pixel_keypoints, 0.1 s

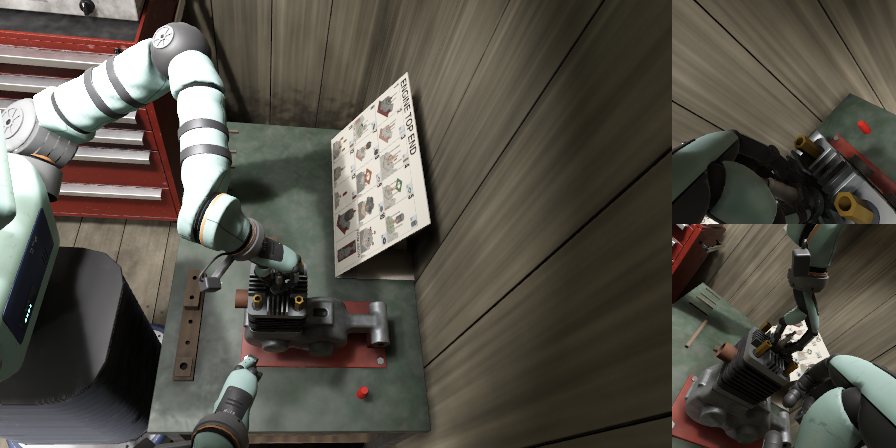R -132 239 678, -6 34 94, 37 -87 33, 14, tips 14 20 91, 14 58 92, 6 36 62. L -97 95 803, -13 51 85, -99 -2 -14, 11, tips 16 -27 104, 23 -51 105, 4 -50 104. Base. Camera 1797, 13 -51 -85

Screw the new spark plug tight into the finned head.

R394747500403763501411733499t500500500i500500500m500500500 L445533498437582499448584497t496470485i494518492m500511494 B500500500
